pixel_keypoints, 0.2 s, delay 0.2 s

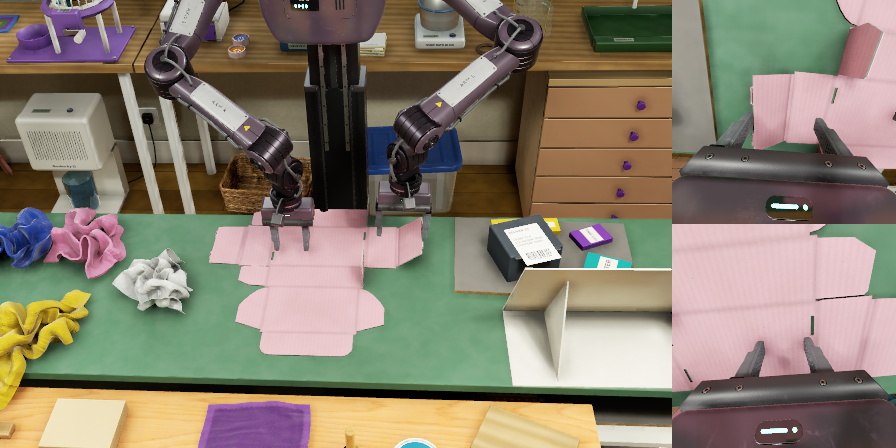R -100 46 1785, 5 76 65, -100 -1 8, 56. L 146 15 1745, 1 76 65, -100 -4 5, 88. Base. Camera 1203, -5 -76 -65

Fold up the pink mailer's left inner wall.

R450474504473535504438535504 L543433494517495494563500495 B500500500
